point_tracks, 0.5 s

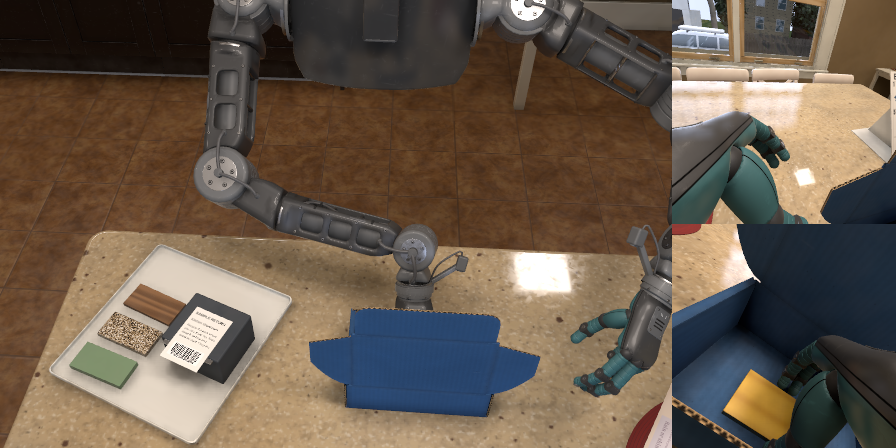R 149 248 1308, 3 68 73, -6 73 -68, 56, tips 12 9 124, 23 80 125, 6 80 124, -10 40 62. L 364 200 1085, -63 48 61, 9 -73 67, 63, tips 15 -8 124, 24 -85 125, 7 -86 125, -10 -40 66. Base. Camera 1150, -2 -68 -74
0: (422.4, 323.4, 1.220)
1: (418.5, 344.2, 1.334)
2: (419.2, 381.1, 1.282)
3: (0.012, 0.009, 0.124)
4: (0.023, 0.080, 0.125)
5: (0.006, 0.080, 0.124)
6: (-0.010, 0.040, 0.062)
10: (654.0, 326.2, 1.012)
11: (577.6, 335.1, 1.113)
12: (585.3, 383.1, 1.057)
13: (0.015, -0.008, 0.124)
14: (0.024, -0.085, 0.125)
15: (0.007, -0.086, 0.125)
16: (-0.010, -0.040, 0.066)
base: (0.000, 0.000, 0.000)

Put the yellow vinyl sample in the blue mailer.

0: (407.3, 287.8, 1.167)
1: (405.0, 312.9, 1.281)
2: (403.4, 351.0, 1.227)
3: (0.015, 0.009, 0.124)
4: (0.023, 0.084, 0.125)
5: (0.006, 0.084, 0.125)
6: (-0.010, 0.041, 0.063)
10: (654.0, 326.4, 1.012)
11: (577.7, 335.1, 1.113)
12: (585.3, 383.1, 1.057)
14: (0.024, -0.086, 0.125)
16: (-0.010, -0.040, 0.067)
